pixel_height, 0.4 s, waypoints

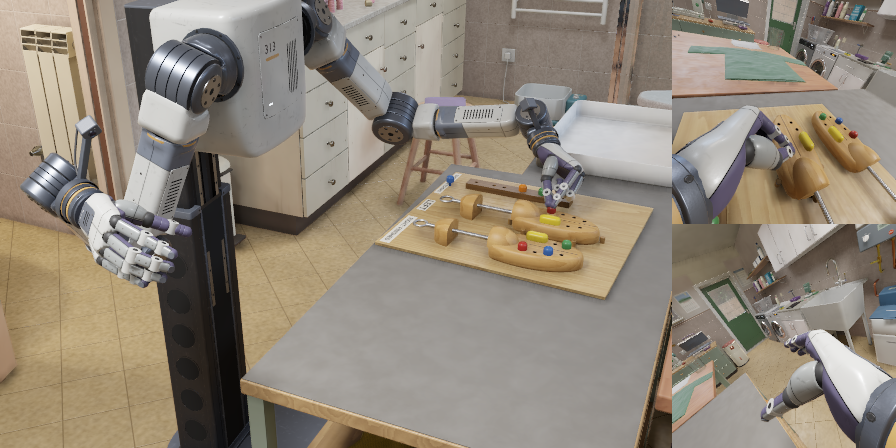R -224 473 927, 93 38 -6, 1 -18 -98, 96, tips 15 -12 123, 21 106 124, 4 106 125, -13 107 122, -28 104 102. L 416 668 1449, -40 64 -66, -83 5 56, 0, tips 19 -42 124, 18 -51 126, 6 -44 65, -10 -42 58, -22 -41 53. Base. Camera 725, -1 44 90, 100 3 0

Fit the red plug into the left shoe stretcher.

R179242253500500501500 L550211037504501502500t499479490i503525487m500499500r500499500l501500499 B500500500
